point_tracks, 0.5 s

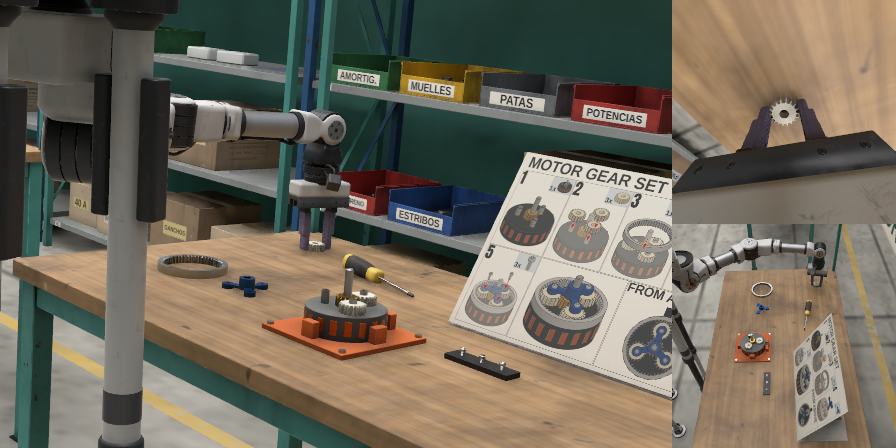R -40 37 2164, -8 98 18, -86 2 -51, 38. Base. Camera 464, 9 -98 -19
0: (319.5, 180.7, 2.142)
1: (327.3, 241.5, 2.179)
2: (301.3, 242.4, 2.150)
base: (0.000, 0.000, 0.000)

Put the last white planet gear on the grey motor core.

0: (323.4, 152.8, 2.059)
1: (328.5, 216.4, 2.094)
2: (307.2, 217.2, 2.067)
